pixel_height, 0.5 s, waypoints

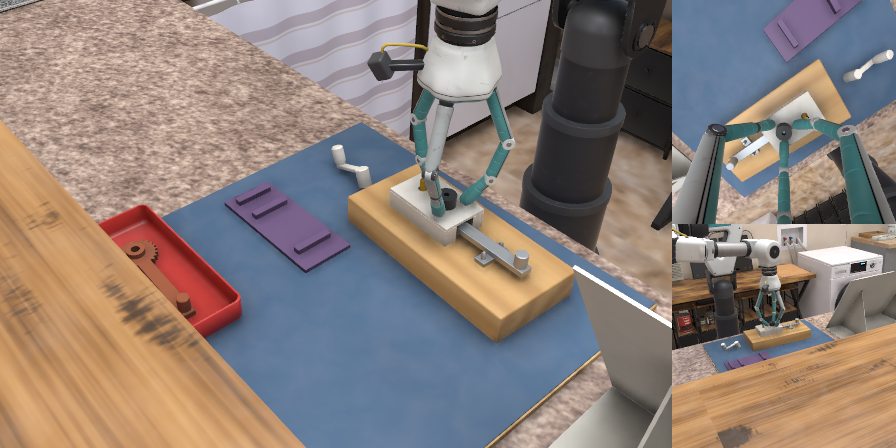R 121 547 697, 0 100 0, 46 0 89, 31, tips 0 -22 200, 18 11 199, -19 11 200. Camera 636, -1 64 76, 100 1 0

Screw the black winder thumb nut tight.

R445195089501369500501t500500500i500500500m500500500
